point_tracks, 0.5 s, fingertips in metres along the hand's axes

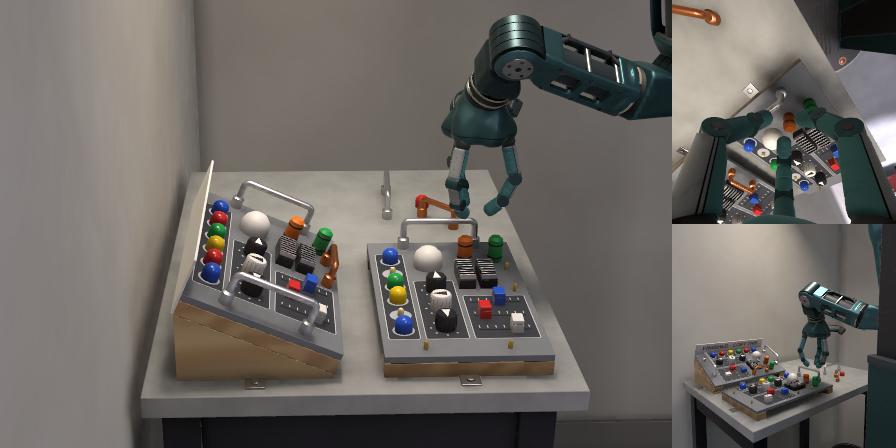R 187 -28 1537, -4 93 35, 39 34 -86, 31, tips 0 -24 152, 21 12 152, -20 12 153. Base. Camera 1546, 1 -92 -40
0: (479.1, 118.1, 1.495)
1: (462.4, 196.7, 1.559)
2: (480.6, 208.8, 1.516)
3 thumb: (0.000, -0.024, 0.152)
4 index: (0.021, 0.012, 0.152)
5 middle: (-0.020, 0.012, 0.153)
base: (0.000, 0.000, 0.000)

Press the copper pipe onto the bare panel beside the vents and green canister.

0: (460.4, 103.7, 1.618)
1: (443.0, 178.3, 1.677)
2: (454.9, 188.3, 1.631)
3 thumb: (0.000, -0.023, 0.152)
4 index: (0.020, 0.012, 0.152)
5 middle: (-0.020, 0.012, 0.152)
